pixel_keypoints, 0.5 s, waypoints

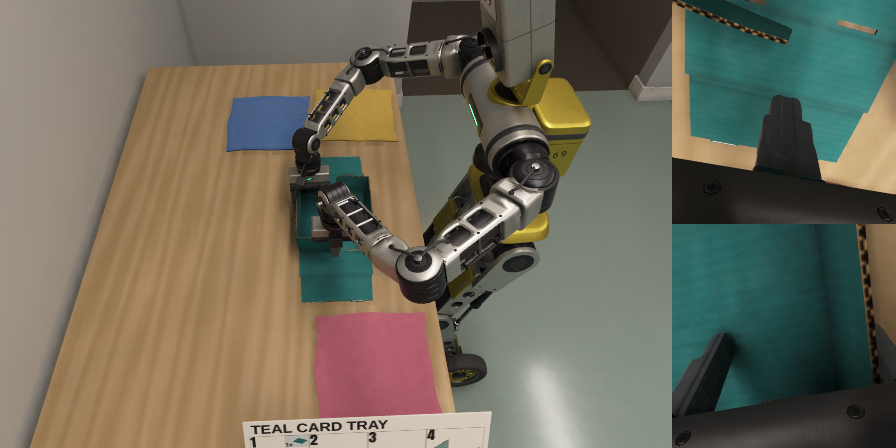R -70 -53 1451, 4 80 60, -100 6 -1, 81. L -2 70 1271, 0 62 79, 100 -4 2, 0. Base. Camera 1128, 0 -61 -79

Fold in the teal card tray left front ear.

R473422506490474506460476505 L537490487538534488530535488 B500500500
